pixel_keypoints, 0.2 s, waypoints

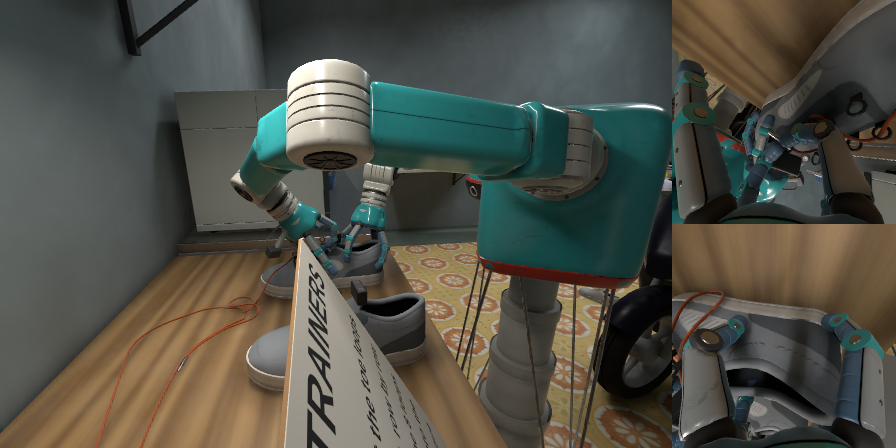R 55 81 759, -23 97 -2, 81 18 -56, 92, tips 0 -57 123, 59 0 123, 0 48 123, -54 0 123. L -19 54 703, 61 64 48, -77 63 13, 0, tips 0 4 111, 94 0 111, 0 -10 111, -90 0 113. Base. Camera 364, -3 -95 -30

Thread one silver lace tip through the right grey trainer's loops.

R534477499505544494541560504t500536495i454487492m497466491r548488486 L454481503485542504497529501t500509500i502500498m500495500r496500497 B500500499
